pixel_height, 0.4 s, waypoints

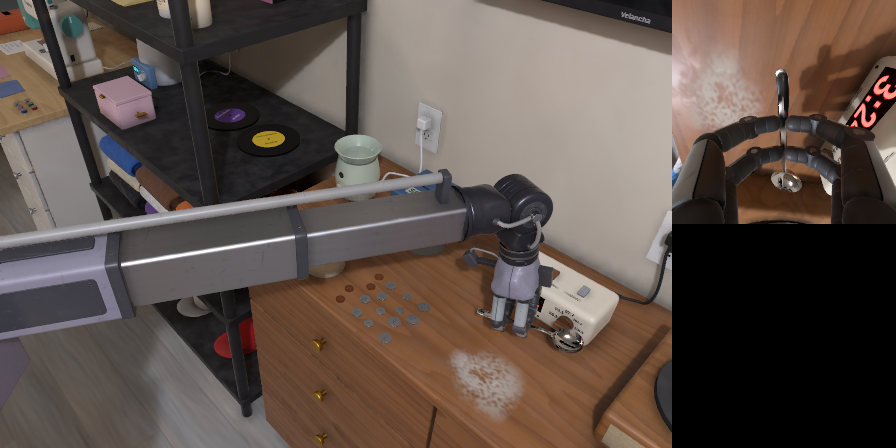R 313 723 637, 15 98 -9, 51 0 86, 4, tips 18 -10 131, 18 10 130, -18 8 130, -18 -9 131. Camera 782, 0 62 78, 100 0 0

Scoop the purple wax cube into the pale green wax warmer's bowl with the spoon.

R505318056502508506496t500503498i500495498m500496498r500505497
